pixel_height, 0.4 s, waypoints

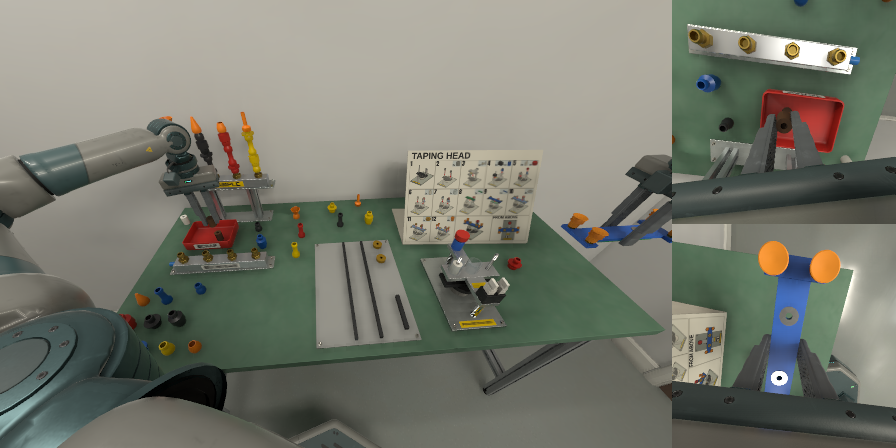R 659 380 387, 0 100 0, 7 0 -100, 37. L -389 473 541, 1 100 0, -94 1 -35, 21. Base. Head 26 42. Camera 578, 0 67 74, 100 0 0

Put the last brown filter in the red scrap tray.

R618232199500500500488 L197224070501511501494 B500500500
